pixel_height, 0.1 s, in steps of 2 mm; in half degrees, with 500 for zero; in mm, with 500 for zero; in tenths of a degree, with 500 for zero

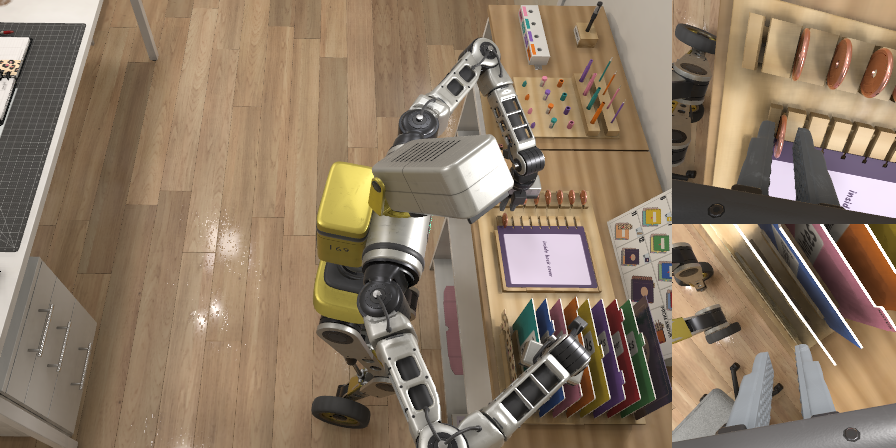R 445 1264 396, 8 98 19, 92 0 -40, 20. L 492 1432 905, 0 100 0, 100 0 0, 17. Base. Camera 2310, 1 86 51, 100 -1 0

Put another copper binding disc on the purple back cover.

R539367523 L505191443500500500500 B500500500
